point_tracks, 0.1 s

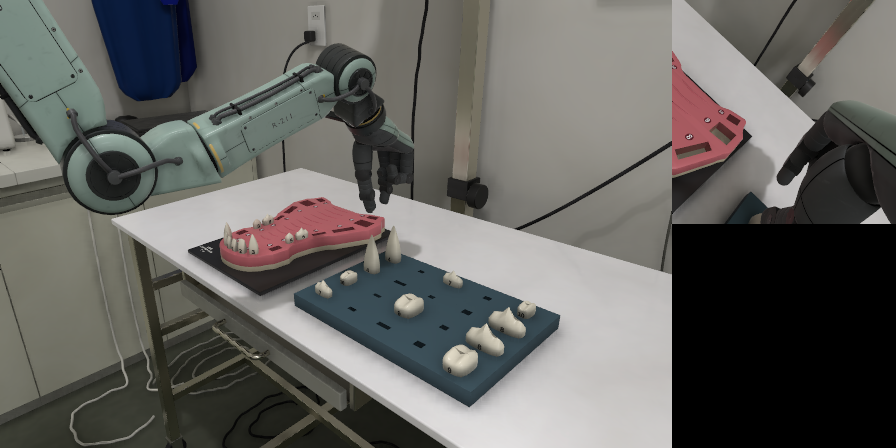R 75 -46 920, 2 92 38, 59 -32 74, 14, tips 19 32 149, 20 80 150, 8 52 89, -13 49 80. Camera 1209, -3 -93 -38
0: (377.5, 131.2, 0.874)
1: (371.6, 200.1, 0.908)
2: (381.7, 194.7, 0.933)
3: (0.019, 0.032, 0.149)
4: (0.020, 0.080, 0.150)
5: (0.008, 0.052, 0.089)
6: (-0.013, 0.049, 0.080)

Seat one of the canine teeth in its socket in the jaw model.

0: (391.6, 138.4, 0.869)
1: (384.2, 207.1, 0.904)
2: (396.8, 202.3, 0.925)
3: (0.020, 0.032, 0.149)
